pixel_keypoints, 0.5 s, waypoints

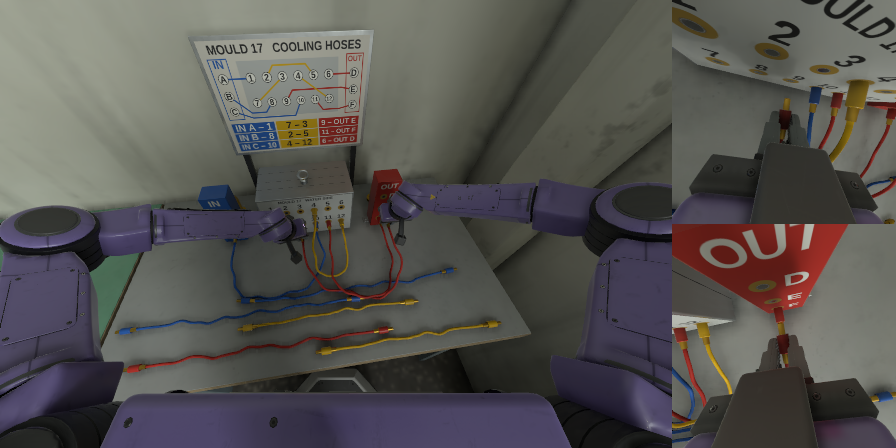R 172 -11 746, -4 24 97, 99 -10 7, 15. L -115 41 751, 20 19 96, 95 -29 -14, 15. Base. Head 0 52. Camera 1539, 0 -62 -79

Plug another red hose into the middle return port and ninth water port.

R559472518545489515550488514 L452507526469513523463517521 B500500500 E501499
